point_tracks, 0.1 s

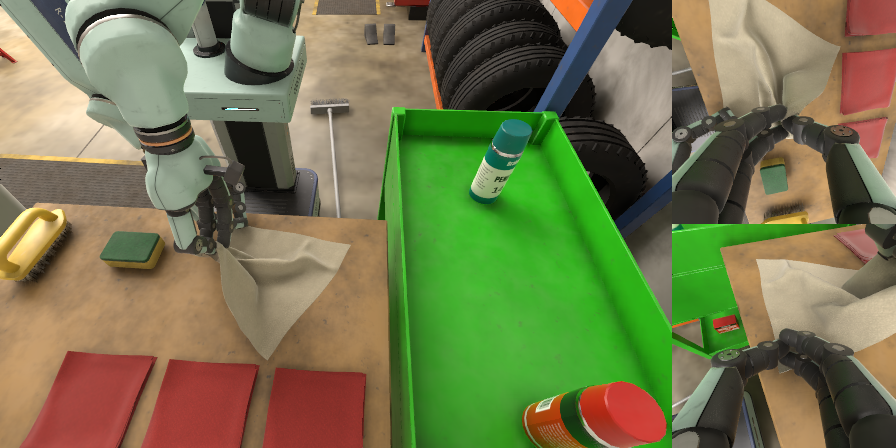R -201 -9 658, 63 70 34, -49 70 -52, 0, tips 0 -4 174, 15 3 177, -15 3 175. L -198 25 512, 1 70 72, -13 71 -69, 0, tips 0 10 176, 15 -5 178, -15 -5 179. Camera 1345, -2 -60 -80
0: (191.0, 174.9, 0.617)
1: (240.1, 215.4, 0.663)
2: (233.7, 222.2, 0.653)
3: (0.000, -0.004, 0.174)
4: (0.015, 0.003, 0.177)
5: (-0.015, 0.003, 0.175)
10: (185.0, 178.6, 0.426)
11: (208.1, 243.3, 0.505)
12: (213.1, 234.0, 0.519)
13: (0.000, 0.010, 0.176)
14: (0.015, -0.005, 0.178)
15: (-0.015, -0.005, 0.179)

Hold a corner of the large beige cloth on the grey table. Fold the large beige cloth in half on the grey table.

0: (192.7, 176.8, 0.623)
1: (241.2, 216.7, 0.670)
2: (235.0, 223.5, 0.660)
3: (0.000, 0.017, 0.161)
4: (0.015, -0.015, 0.167)
5: (-0.015, -0.014, 0.167)
10: (185.2, 179.1, 0.426)
11: (208.3, 243.7, 0.505)
12: (213.3, 234.4, 0.519)
13: (0.000, -0.018, 0.161)
14: (0.015, 0.018, 0.166)
15: (-0.015, 0.019, 0.166)
